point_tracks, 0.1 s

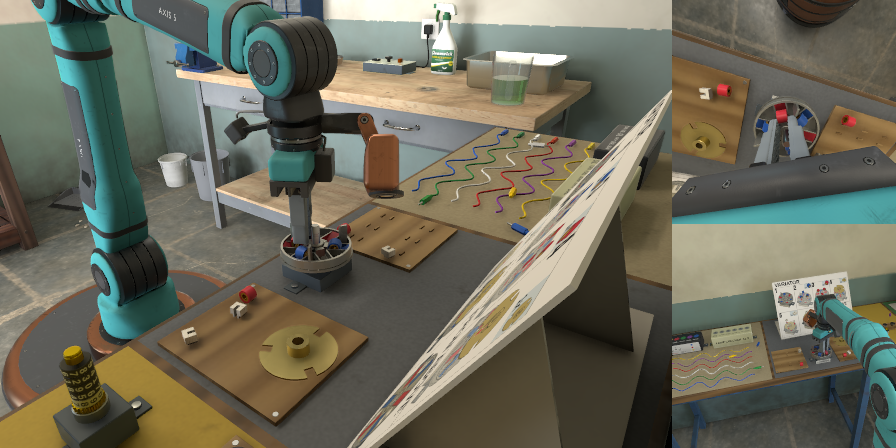R -45 9 659, 3 89 45, 14 -45 88, 13. Camera 371, -3 -89 -45
0: (296.0, 144.1, 0.605)
1: (299.0, 235.4, 0.645)
2: (304.0, 224.1, 0.674)

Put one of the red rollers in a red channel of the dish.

0: (295.9, 143.9, 0.605)
1: (297.7, 237.9, 0.638)
2: (305.0, 221.5, 0.680)
